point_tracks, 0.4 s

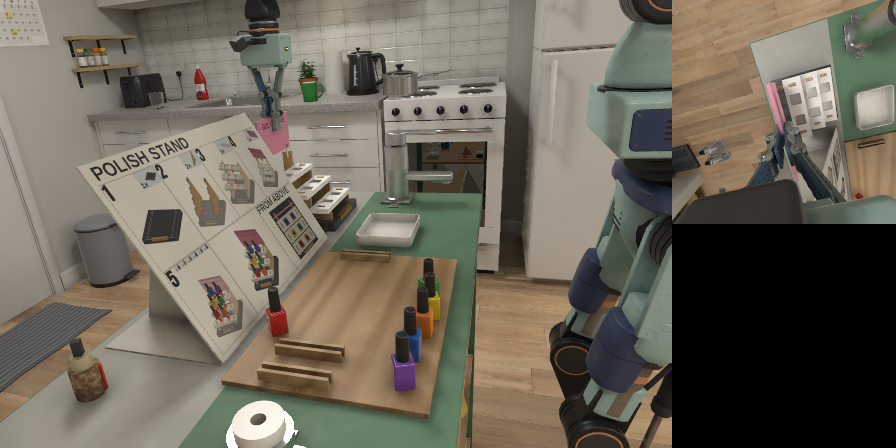R -142 -229 1056, 5 93 36, 95 7 -30, 4. Base. Camera 376, -8 -93 -35
0: (266.3, 64.7, 1.012)
1: (266.8, 121.0, 1.059)
2: (276.4, 121.0, 1.052)
base: (0.000, 0.000, 0.000)

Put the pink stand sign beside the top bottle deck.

0: (267.0, 66.4, 1.013)
1: (267.8, 122.6, 1.059)
2: (275.8, 122.7, 1.053)
